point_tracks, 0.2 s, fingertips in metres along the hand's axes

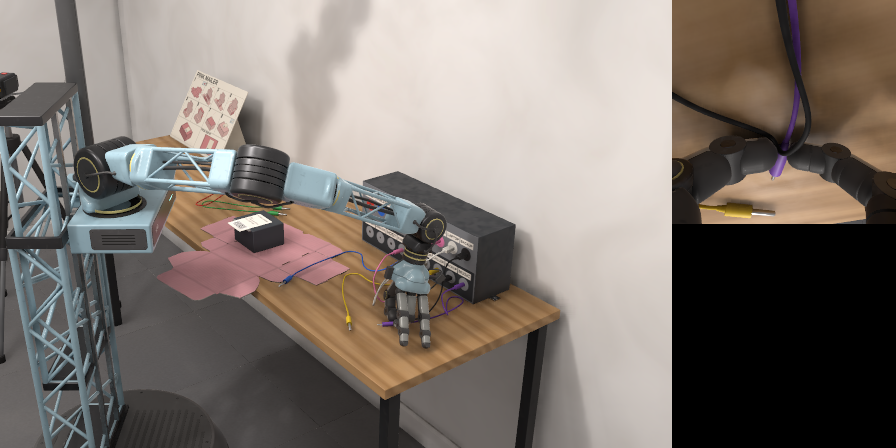R 150 255 2076, -25 93 28, 31 35 -88, 7, tips 0 -17 158, 30 124 158, 0 12 160, -30 123 158. Base. Camera 1112, 0 -91 -42
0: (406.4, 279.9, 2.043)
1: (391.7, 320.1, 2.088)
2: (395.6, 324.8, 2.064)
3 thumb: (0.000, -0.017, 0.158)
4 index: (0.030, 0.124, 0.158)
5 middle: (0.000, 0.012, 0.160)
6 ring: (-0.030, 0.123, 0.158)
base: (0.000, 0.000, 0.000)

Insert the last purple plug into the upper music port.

0: (406.4, 280.0, 2.043)
1: (392.1, 320.7, 2.085)
2: (395.1, 324.4, 2.067)
3 thumb: (0.000, -0.006, 0.152)
4 index: (0.030, 0.115, 0.166)
5 middle: (0.000, -0.004, 0.150)
6 ring: (-0.030, 0.116, 0.164)
